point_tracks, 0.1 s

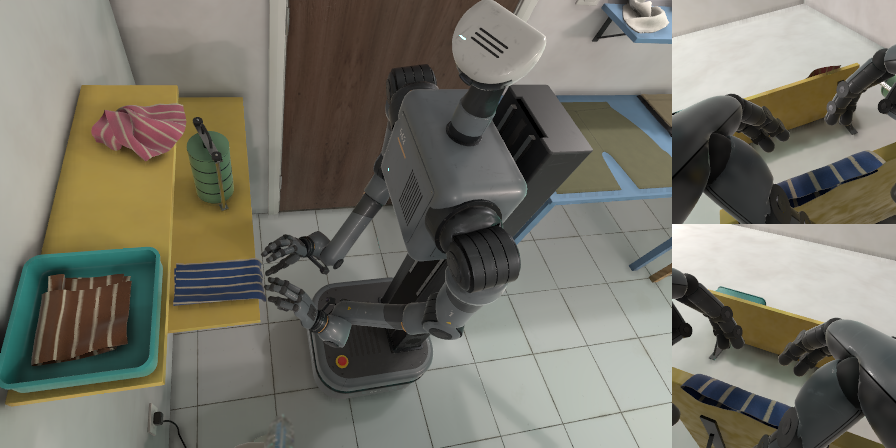R -187 113 1156, -78 47 -41, 10 -55 -83, 81, tips 16 -2 124, 28 95 125, 6 95 124, -13 40 67. L -171 184 1108, -96 -28 8, -9 55 83, 81, tips 17 2 124, 28 -95 125, 6 -95 125, -13 -40 67. Base. Camera 1026, 14 -56 -82
0: (303.2, 242.2, 1.205)
1: (269.0, 271.2, 1.198)
2: (267.8, 254.4, 1.114)
3: (0.016, -0.002, 0.124)
4: (0.028, 0.095, 0.125)
5: (0.006, 0.095, 0.124)
6: (-0.013, 0.040, 0.067)
10: (313.9, 304.5, 1.099)
11: (272.1, 298.8, 1.150)
12: (270.8, 283.3, 1.067)
13: (0.017, 0.002, 0.124)
14: (0.028, -0.095, 0.125)
15: (0.006, -0.095, 0.125)
16: (-0.013, -0.040, 0.067)
base: (0.000, 0.000, 0.000)

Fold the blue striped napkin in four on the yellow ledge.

0: (299.3, 243.8, 1.205)
1: (264.4, 272.2, 1.196)
2: (263.8, 255.4, 1.113)
10: (309.4, 305.4, 1.101)
11: (267.3, 299.6, 1.149)
12: (266.6, 284.1, 1.066)
14: (0.028, -0.095, 0.124)
15: (0.006, -0.096, 0.125)
